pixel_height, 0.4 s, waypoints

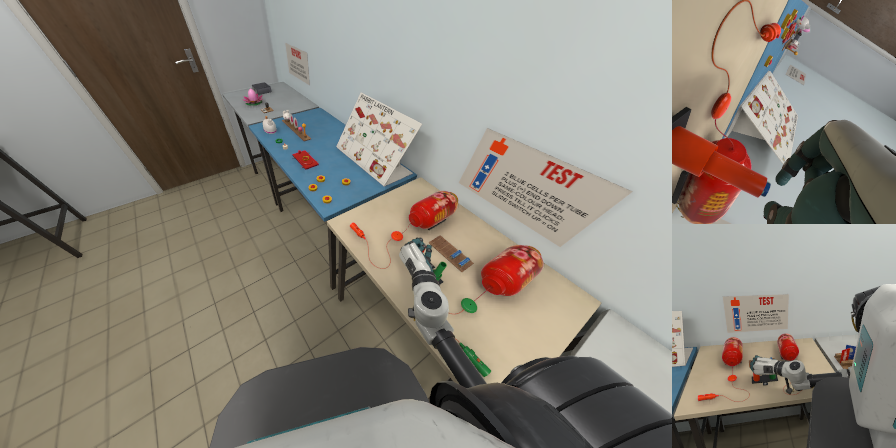R 272 570 409, 66 16 73, -74 -3 67, 9, tips 15 31 124, 16 63 125, 7 46 63, -10 43 56, -22 41 51. Base. Camera 691, 0 75 66, 100 0 0

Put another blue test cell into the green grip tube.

R429240133496504511501t500498500i500500500m500498509r500497506l501498504
